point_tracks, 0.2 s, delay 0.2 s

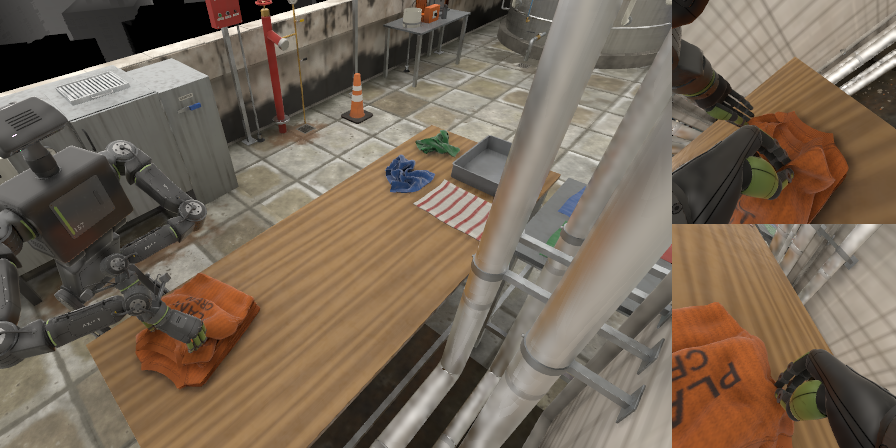R -423 346 1114, -2 73 68, 99 11 -8, 0, tips 18 48 121, 23 60 126, 4 53 124, -13 51 122, -28 52 109. L -582 319 1169, 3 73 68, -74 -44 51, 0, tips 16 -43 123, 20 -59 126, 4 -58 125, -13 -54 122, -27 -54 109. Base. Camera 1113, -4 -73 -68
0: (184.2, 315.6, 1.032)
1: (191.2, 337.5, 1.115)
2: (197.6, 338.4, 1.113)
3: (0.018, 0.048, 0.121)
4: (0.023, 0.060, 0.126)
5: (0.004, 0.053, 0.124)
6: (-0.013, 0.051, 0.122)
7: (-0.028, 0.052, 0.109)
10: (135.4, 301.7, 1.087)
11: (148.9, 322.2, 1.174)
12: (152.1, 325.9, 1.163)
13: (0.016, -0.043, 0.123)
14: (0.020, -0.059, 0.126)
15: (0.004, -0.058, 0.125)
16: (-0.013, -0.054, 0.122)
17: (-0.027, -0.054, 0.109)
base: (0.000, 0.000, 0.000)

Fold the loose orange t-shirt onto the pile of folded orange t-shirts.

0: (180.0, 327.9, 1.031)
1: (187.6, 349.0, 1.114)
2: (194.0, 349.9, 1.112)
3: (0.019, 0.068, 0.110)
4: (0.020, 0.040, 0.118)
5: (0.005, 0.048, 0.122)
6: (-0.013, 0.051, 0.121)
10: (131.1, 315.5, 1.089)
11: (144.9, 335.1, 1.175)
12: (148.0, 338.8, 1.165)
13: (0.019, -0.067, 0.110)
14: (0.020, -0.041, 0.118)
15: (0.004, -0.050, 0.122)
16: (-0.013, -0.052, 0.121)
